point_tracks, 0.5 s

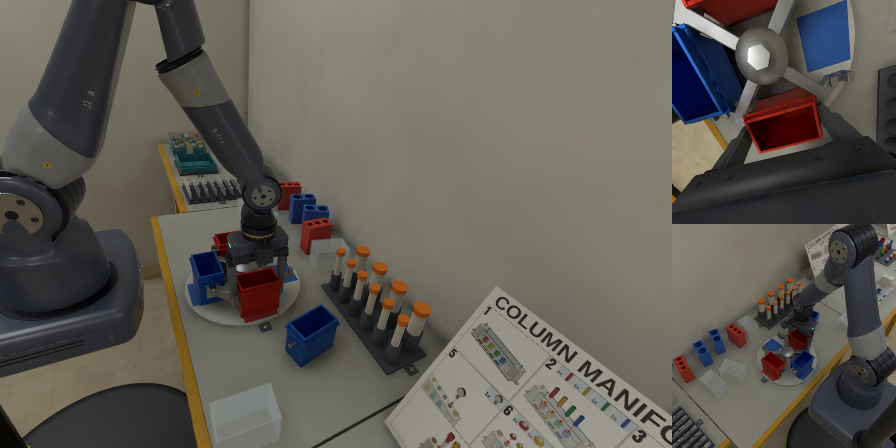R -170 123 704, -14 85 50, 85 -15 50, 93. Base. Camera 1363, 15 -85 -50
0: (257.8, 233.5, 0.644)
1: (229.8, 286.4, 0.676)
2: (280.9, 274.1, 0.732)
base: (0.000, 0.000, 0.000)

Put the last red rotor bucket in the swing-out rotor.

0: (257.9, 233.8, 0.644)
1: (227.2, 287.3, 0.673)
2: (283.3, 273.8, 0.735)
